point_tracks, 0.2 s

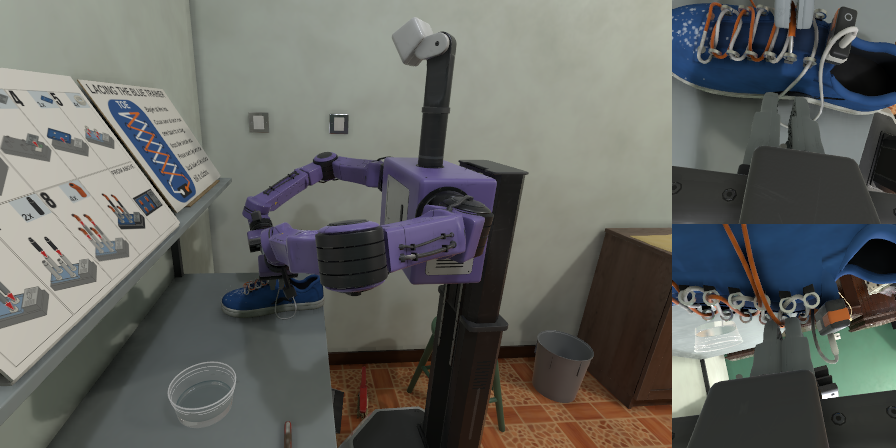R -186 127 1032, 31 83 -46, 94 -18 30, 4. L -160 160 961, -17 57 81, 97 -6 25, 12. Base. Camera 567, 2 -95 -31
0: (261.8, 231.8, 1.087)
1: (266.6, 267.6, 1.028)
2: (275.0, 265.8, 1.036)
10: (277.6, 260.9, 0.864)
11: (281.6, 281.7, 0.965)
12: (269.7, 282.9, 0.957)
base: (0.000, 0.000, 0.000)

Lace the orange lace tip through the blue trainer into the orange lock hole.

0: (262.1, 233.2, 1.084)
1: (267.7, 269.1, 1.025)
2: (274.6, 267.5, 1.031)
10: (278.0, 255.1, 0.883)
11: (281.9, 281.5, 0.974)
12: (270.2, 283.0, 0.965)
